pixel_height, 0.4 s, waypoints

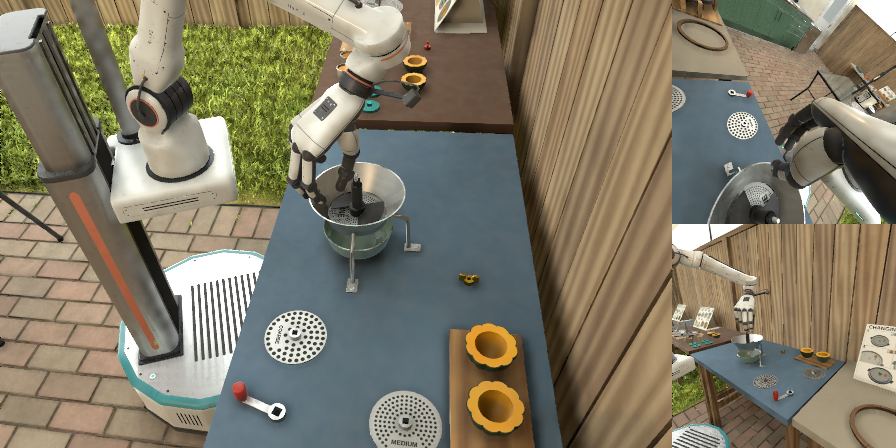R -51 665 776, 0 100 2, -87 1 -50, 28, tips 22 42 176, 33 91 177, 9 92 177, -14 57 93, -30 55 84. Base. Camera 923, -4 70 71, 100 6 0

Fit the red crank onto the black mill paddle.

R291253204499500500504t499498500i500501501m500500500r500500501l501500500 B500500500
